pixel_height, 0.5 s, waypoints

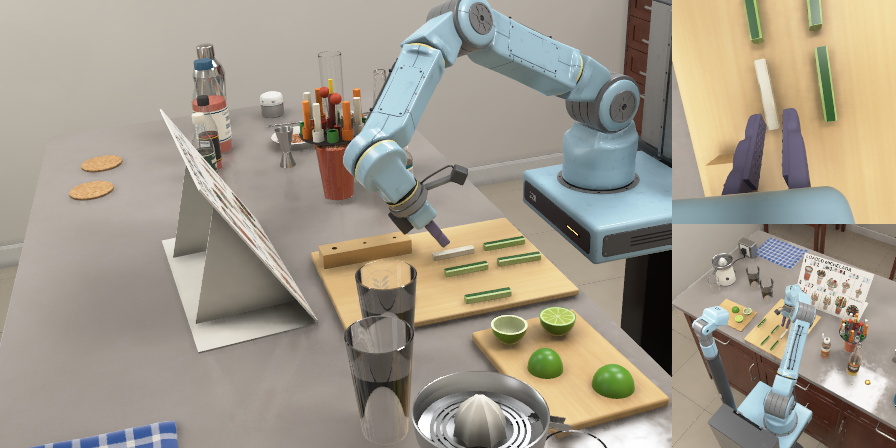R 127 650 1274, 54 83 14, 25 0 -97, 17. Base. Camera 714, -3 43 90, 100 8 0

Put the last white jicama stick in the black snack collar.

R439247042500498500500 B500500500
